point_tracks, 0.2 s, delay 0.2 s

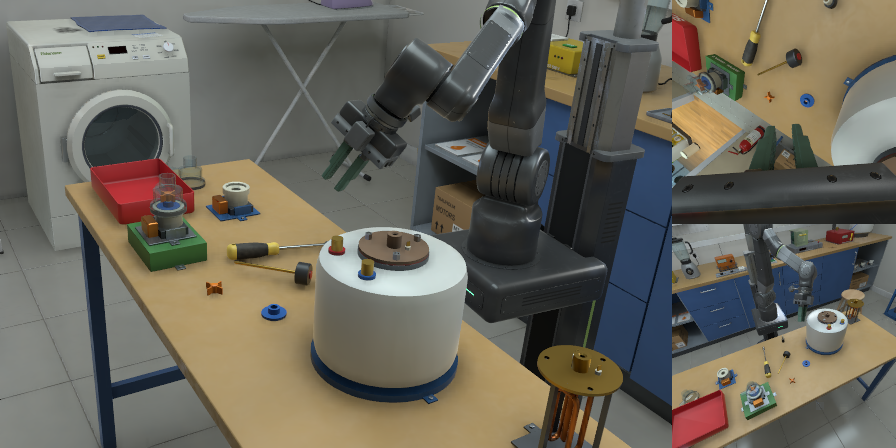R 0 -75 1245, -55 70 45, 69 69 -23, 19. Camera 698, 5 -91 -42
0: (377.1, 121.2, 1.191)
1: (327.1, 169.2, 1.250)
2: (343.3, 185.0, 1.241)

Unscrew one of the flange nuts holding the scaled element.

0: (377.1, 120.3, 1.161)
1: (340.3, 176.9, 1.231)
2: (346.9, 190.2, 1.201)
